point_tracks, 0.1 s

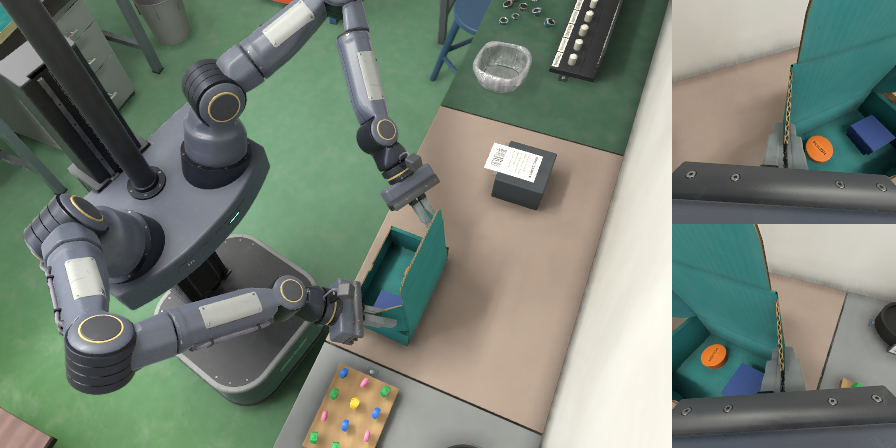R 102 185 1103, 88 24 42, 3 84 -55, 2. L 204 5 1196, 54 84 11, -82 55 -15, 2. Base. Camera 1179, -10 -50 -86
0: (333.2, 307.9, 1.053)
1: (387.5, 313.8, 1.109)
2: (388.4, 324.3, 1.097)
10: (402.6, 176.7, 1.183)
11: (428.6, 228.1, 1.194)
12: (436.9, 222.4, 1.198)
base: (0.000, 0.000, 0.000)

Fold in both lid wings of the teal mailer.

0: (332.2, 298.8, 1.070)
1: (387.7, 311.7, 1.114)
2: (387.0, 321.3, 1.103)
10: (394.0, 183.4, 1.185)
11: (426.7, 230.6, 1.195)
12: (433.4, 224.3, 1.200)
